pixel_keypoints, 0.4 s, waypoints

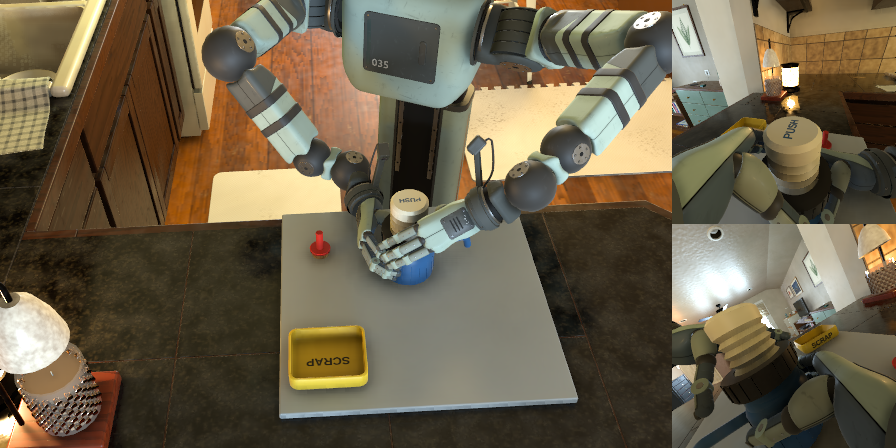R 115 42 1152, 81 50 -30, -57 57 -59, 74, tips 13 -5 105, 17 83 105, 3 81 107, -11 81 103. L 112 12 1117, -44 16 88, 74 -49 46, 81, tips 7 22 97, 19 -96 101, 3 -98 104, -11 -101 98. Base. Camera 1799, -3 -72 -69

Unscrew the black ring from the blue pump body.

R510482499584516496559562504t501528502i499488501m501485499r501494501 L584508486604506481539516518t500500500i500499500m500500500 B500500500
